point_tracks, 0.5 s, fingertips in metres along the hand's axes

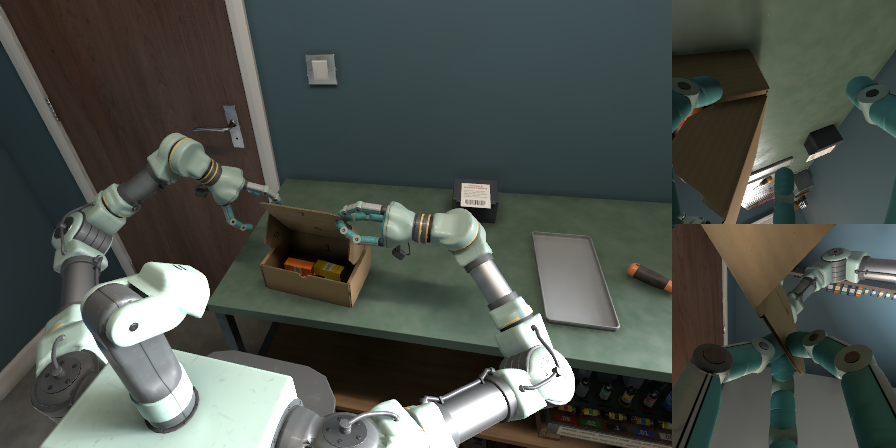R 15 -11 891, -95 -12 30, -32 28 -91, 0, tips 0 -7 146, 8 5 147, -6 2 146. L -191 -44 1071, 58 43 69, -31 -66 68, 99, tips 0 58 147, 50 -28 146, -50 -29 147. Base. Camera 1580, -9 -79 -61
0: (399.1, 224.8, 0.855)
1: (343.6, 216.4, 0.900)
2: (340.7, 219.0, 0.882)
3 thumb: (0.000, -0.007, 0.146)
4 index: (0.008, 0.005, 0.147)
5 middle: (-0.006, 0.002, 0.146)
10: (222.5, 181.4, 0.989)
11: (254.7, 191.0, 1.112)
12: (263.7, 221.0, 1.030)
13 thumb: (0.000, 0.058, 0.147)
14 index: (0.050, -0.028, 0.146)
15 middle: (-0.050, -0.029, 0.147)
base: (0.000, 0.000, 0.000)

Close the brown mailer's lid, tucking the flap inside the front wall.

0: (399.4, 225.0, 0.856)
1: (345.6, 215.1, 0.912)
2: (339.0, 220.9, 0.871)
3 thumb: (0.000, 0.013, 0.133)
4 index: (-0.021, -0.013, 0.122)
5 middle: (0.021, -0.012, 0.123)
10: (279.3, 172.1, 1.004)
11: (302.2, 182.5, 1.130)
12: (302.1, 219.3, 1.061)
14 index: (0.050, -0.029, 0.146)
15 middle: (-0.051, -0.029, 0.147)
